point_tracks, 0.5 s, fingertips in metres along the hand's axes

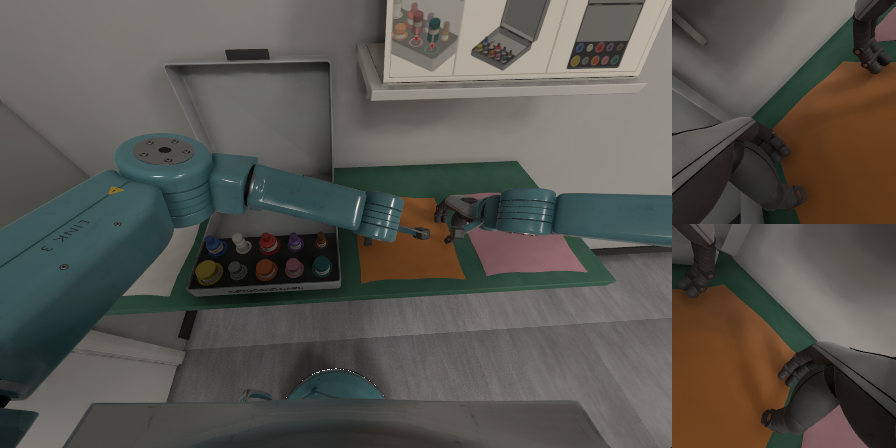R 275 12 568, 0 59 81, -4 -81 59, 47, tips 15 16 124, 22 78 126, 4 78 125. L 75 18 564, 0 59 81, 4 81 -59, 47, tips 15 -15 124, 21 -77 126, 4 -78 126. Base. Camera 489, 0 -59 -81
0: (465.6, 195.3, 0.471)
1: (447.8, 239.1, 0.549)
2: (439.2, 217.3, 0.588)
3 thumb: (0.015, 0.016, 0.124)
4 index: (0.022, 0.078, 0.126)
5 middle: (0.004, 0.078, 0.125)
10: (371.0, 197.9, 0.467)
11: (366.3, 241.6, 0.544)
12: (363.1, 219.5, 0.584)
13 thumb: (0.015, -0.015, 0.124)
14 index: (0.021, -0.077, 0.126)
15 middle: (0.004, -0.078, 0.126)
base: (0.000, 0.000, 0.000)

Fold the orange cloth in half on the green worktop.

0: (464.2, 197.3, 0.476)
1: (446.8, 240.4, 0.554)
2: (438.3, 218.7, 0.593)
3 thumb: (0.015, 0.015, 0.124)
4 index: (0.021, 0.078, 0.125)
10: (370.6, 199.5, 0.471)
11: (366.0, 242.6, 0.549)
12: (362.9, 220.8, 0.588)
13 thumb: (0.015, -0.016, 0.125)
